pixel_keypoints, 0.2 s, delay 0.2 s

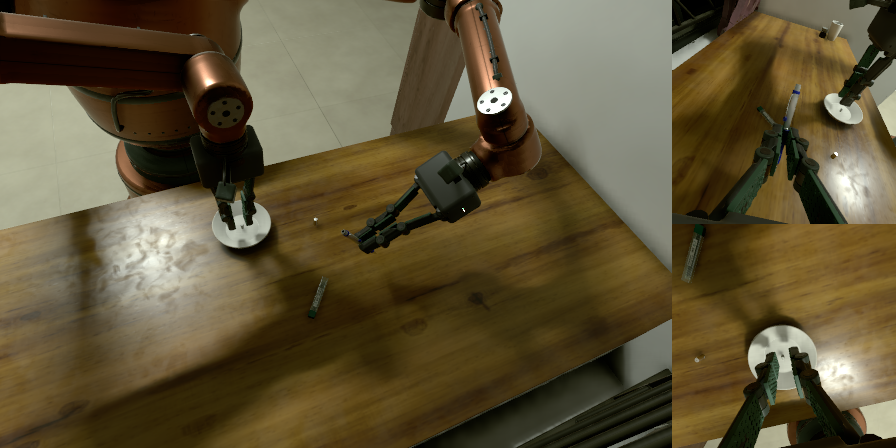R -173 -14 768, -8 57 82, -92 27 -28, 19. L 56 25 722, -80 55 23, -39 -78 50, 8. Camera 1447, 9 -57 -82

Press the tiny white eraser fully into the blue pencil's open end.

R395422509413484508393492508 L593461500529514498535528503
